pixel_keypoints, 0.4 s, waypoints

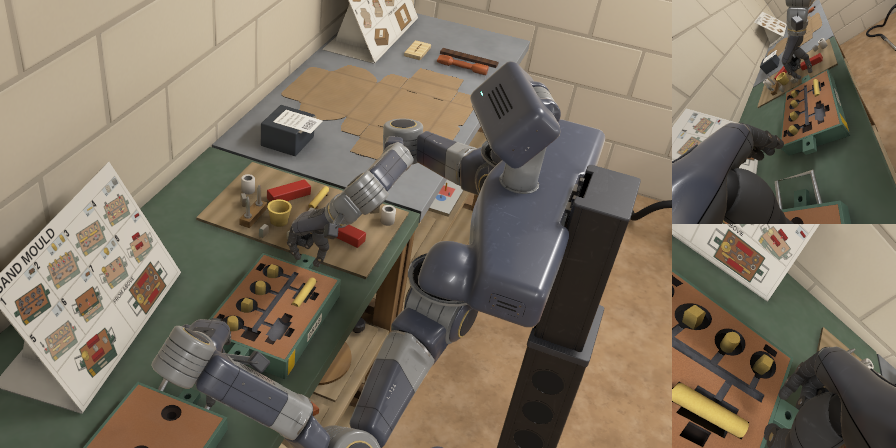R -63 73 1783, -6 78 62, -91 -30 29, 17, tips 15 24 124, 15 69 125, 6 43 73, -10 40 64, -21 39 58. L -198 241 1373, -5 67 74, -8 74 -67, 96, tips 15 12 123, 21 -106 124, 4 -106 125, -13 -107 122, -28 -104 102. Base. Camera 2109, 7 -79 -61

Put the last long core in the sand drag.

R478424563481490561470484560t500501500i500500500m500500501r500500501l500500502 L377652500 B500500500
